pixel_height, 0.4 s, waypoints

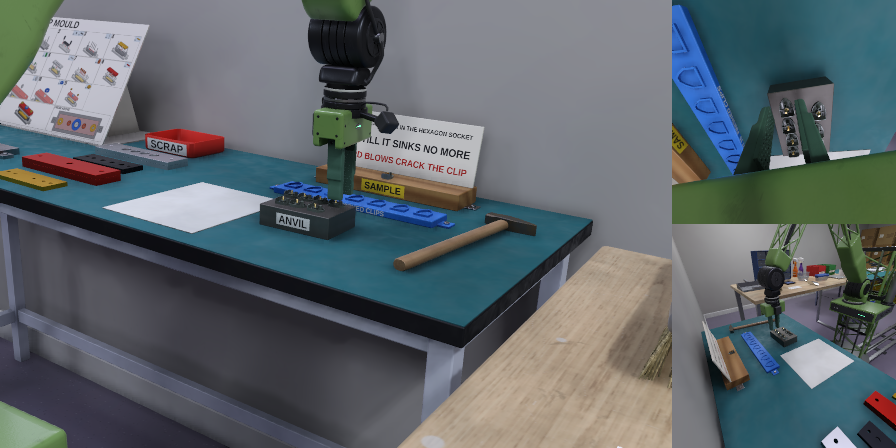R 20 289 1062, 0 100 1, -43 1 -90, 28. Camera 338, 1 30 95, 100 -5 0

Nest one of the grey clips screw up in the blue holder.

R335198046499504500500
